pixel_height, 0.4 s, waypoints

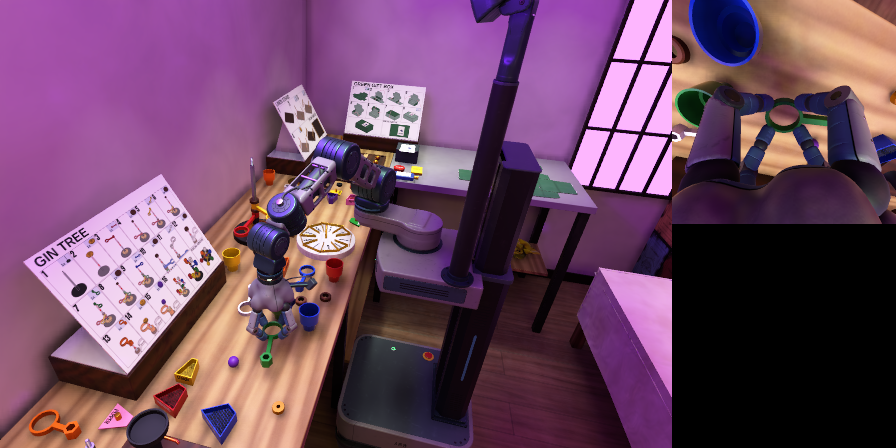R -128 744 727, 0 100 0, -61 0 -79, 44, tips 0 -31 156, 32 0 156, 0 32 157, -32 0 156. Base. Camera 802, 2 51 86, 100 -4 0

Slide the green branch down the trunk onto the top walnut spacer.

R283266160500533499485t500521490i467500483m500466482r533500483 B500500500
